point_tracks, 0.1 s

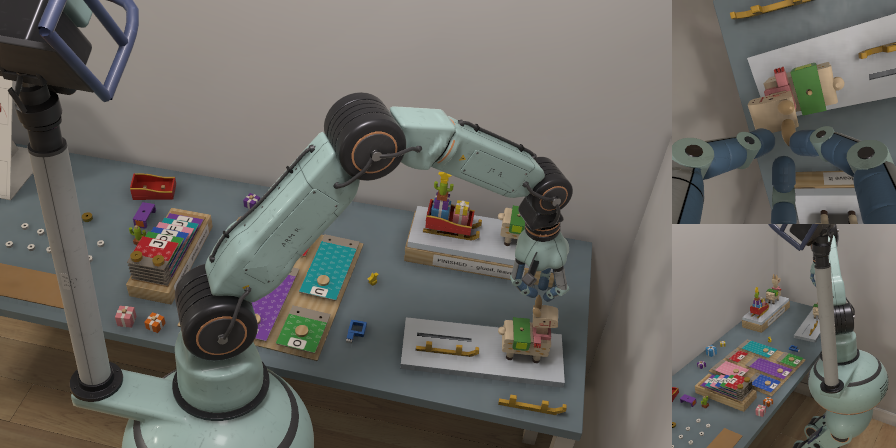R 381 123 1523, 15 74 65, -57 -47 67, 13, tips 0 -17 145, 12 7 145, -12 7 144. Base. Camera 1354, -1 -72 -70
0: (541.2, 242.1, 1.445)
1: (546.7, 293.9, 1.512)
2: (533.4, 284.4, 1.534)
3: (0.000, -0.017, 0.145)
4: (0.012, 0.007, 0.145)
5: (-0.012, 0.007, 0.144)
base: (0.000, 0.000, 0.000)

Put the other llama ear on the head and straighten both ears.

0: (537.8, 240.7, 1.448)
1: (547.6, 292.9, 1.512)
2: (529.1, 283.0, 1.539)
3: (0.000, -0.019, 0.146)
4: (0.016, 0.009, 0.147)
5: (-0.016, 0.009, 0.147)
